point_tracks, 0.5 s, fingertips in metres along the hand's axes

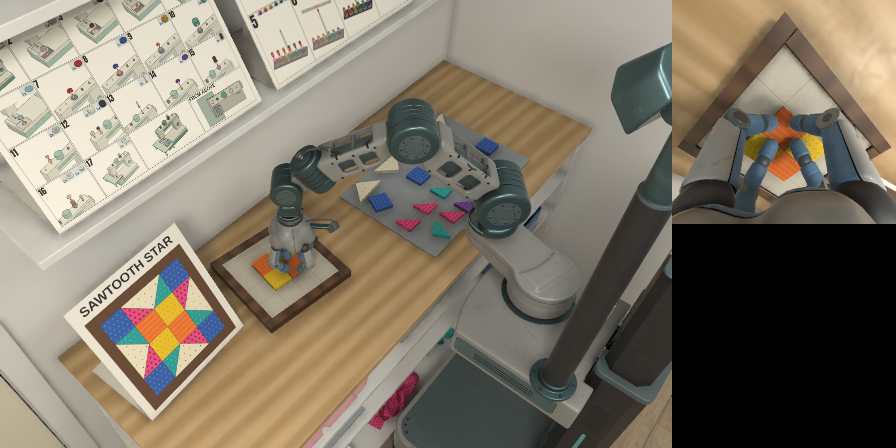R -100 89 1480, 1 65 76, -75 50 -43, 29, tips 0 -24 157, 24 0 157, 0 24 158, -25 0 157. Base. Camera 1229, -1 -65 -76
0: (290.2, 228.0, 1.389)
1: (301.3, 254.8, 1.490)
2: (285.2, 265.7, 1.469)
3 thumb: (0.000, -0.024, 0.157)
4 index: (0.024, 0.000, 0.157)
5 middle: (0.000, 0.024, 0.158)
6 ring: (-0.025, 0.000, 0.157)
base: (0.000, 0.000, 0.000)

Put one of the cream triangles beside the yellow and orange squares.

0: (290.3, 228.0, 1.389)
1: (302.5, 253.9, 1.492)
2: (284.0, 266.5, 1.468)
3 thumb: (0.000, -0.028, 0.157)
4 index: (0.028, 0.000, 0.157)
5 middle: (0.000, 0.028, 0.158)
6 ring: (-0.028, 0.000, 0.157)
